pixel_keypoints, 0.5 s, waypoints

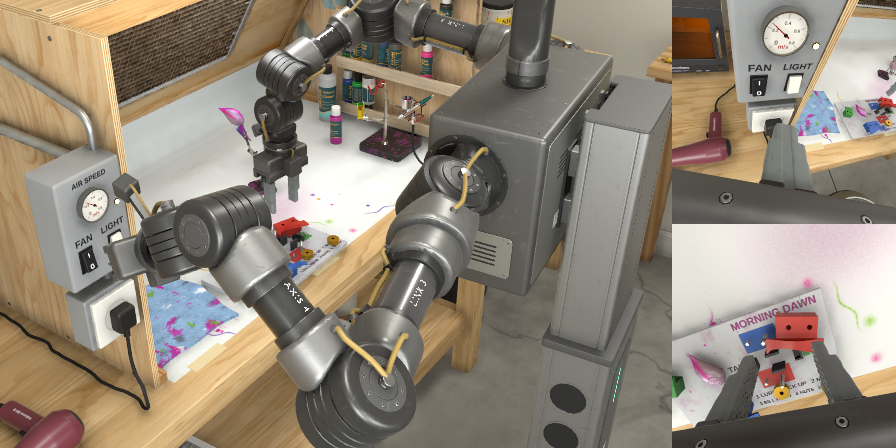R -111 -47 1808, 0 84 54, 67 -40 63, 54. L -269 43 1174, -44 12 89, 84 -29 45, 0. Base. Camera 1025, -1 -85 -53

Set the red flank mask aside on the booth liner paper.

R448399518432483518467465516 L324535500 B500500500
